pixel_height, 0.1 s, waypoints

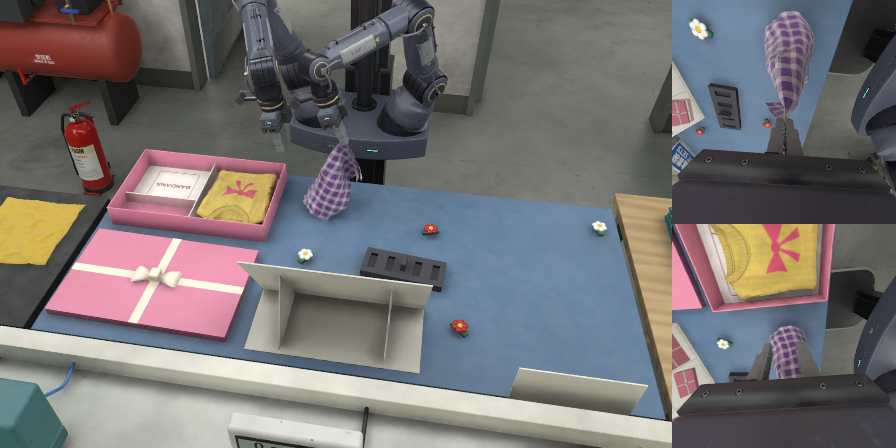R -149 993 1375, 15 99 -3, 17 0 99, 34. L 24 961 1351, 34 94 -6, 17 0 99, 2. Base. Camera 1213, 0 69 73, 100 0 0

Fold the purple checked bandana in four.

R285149200500500499500 L352146231501499500498 B500500500
